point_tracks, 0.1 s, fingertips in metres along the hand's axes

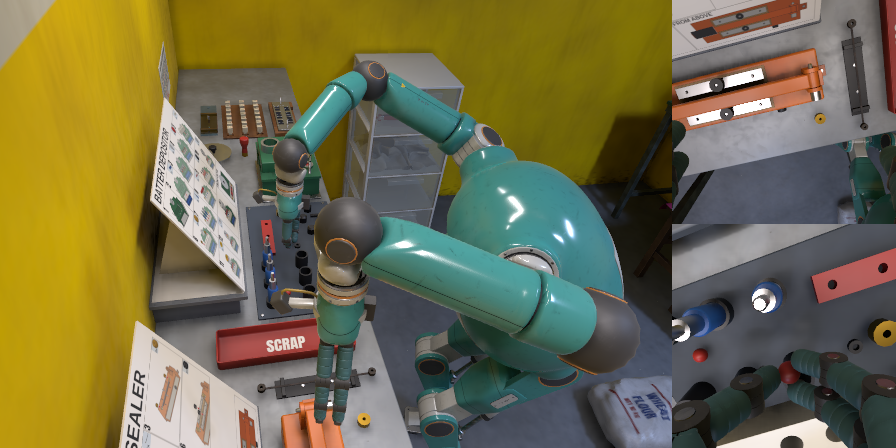R -113 37 1163, -7 77 64, 7 -63 77, 5, tips 0 -11 146, 12 13 147, -12 9 146. L -2 189 659, -6 77 63, 8 -63 78, 126, tips 0 75 145, 12 -74 147, -12 -74 147. Base. Camera 862, 7 -77 -63
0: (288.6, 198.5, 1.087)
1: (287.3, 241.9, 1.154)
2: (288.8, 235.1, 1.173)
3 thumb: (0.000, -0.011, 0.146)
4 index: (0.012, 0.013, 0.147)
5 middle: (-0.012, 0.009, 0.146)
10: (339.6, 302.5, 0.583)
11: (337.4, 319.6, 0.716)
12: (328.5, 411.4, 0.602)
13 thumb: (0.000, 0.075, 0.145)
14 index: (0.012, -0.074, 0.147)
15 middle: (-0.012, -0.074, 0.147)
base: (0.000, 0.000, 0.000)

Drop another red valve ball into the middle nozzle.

0: (291.3, 174.7, 1.118)
1: (290.3, 217.8, 1.186)
2: (291.5, 212.8, 1.202)
3 thumb: (0.000, -0.005, 0.143)
4 index: (0.012, 0.007, 0.145)
5 middle: (-0.012, 0.007, 0.145)
10: (339.7, 302.1, 0.583)
11: (337.4, 319.4, 0.716)
12: (328.6, 411.0, 0.602)
